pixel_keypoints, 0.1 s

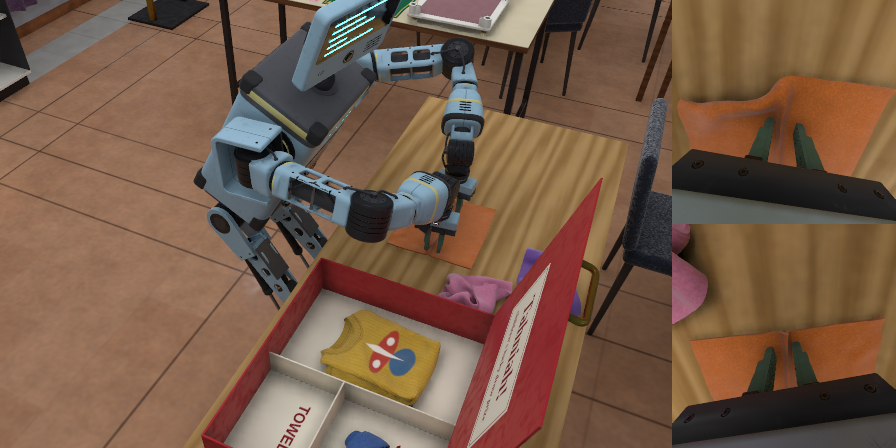R 271 63 1776, -2 75 66, -95 -22 22, 23. L 343 -41 1890, 0 75 67, 87 33 -37, 28. Base. Camera 2056, 0 -74 -67

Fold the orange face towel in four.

R600484501604537500586530501 L618431501620482502607475500 B500500500
